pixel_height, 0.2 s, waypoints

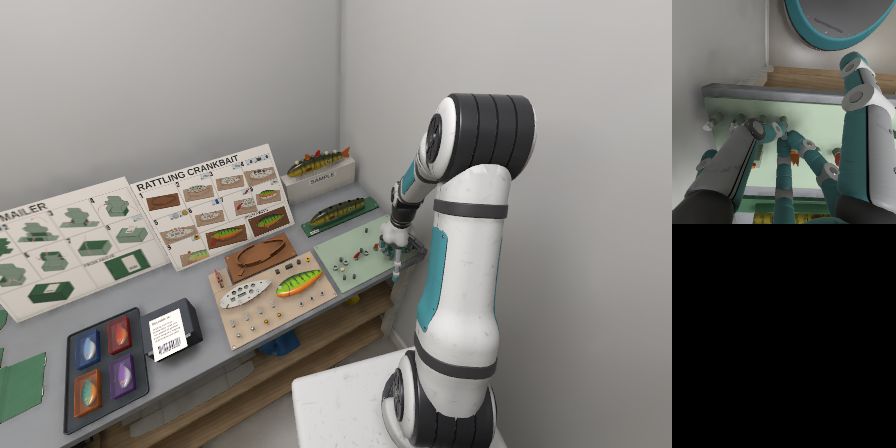R 184 770 546, 0 100 0, -94 0 35, 4, tips 0 -10 146, 94 -31 143, 6 9 146, -6 9 146, -95 -31 143. Base. Camera 814, 0 76 65, 100 0 0

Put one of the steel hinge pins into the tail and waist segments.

R393245076500501500496t500520487i496501502m490485489r510485489l502501501 B500500500
